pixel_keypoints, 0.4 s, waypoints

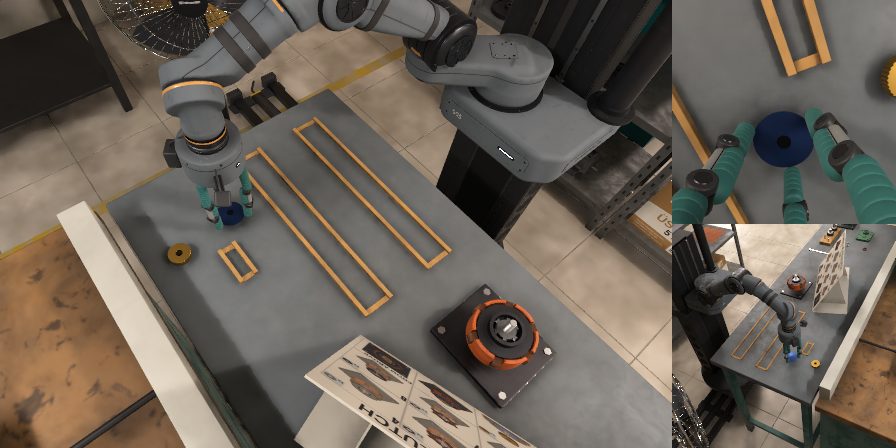R -203 -27 853, -4 52 86, -49 73 -47, 52. Base. Camera 752, 3 -52 -85

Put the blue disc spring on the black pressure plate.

R391387423408440429386476426
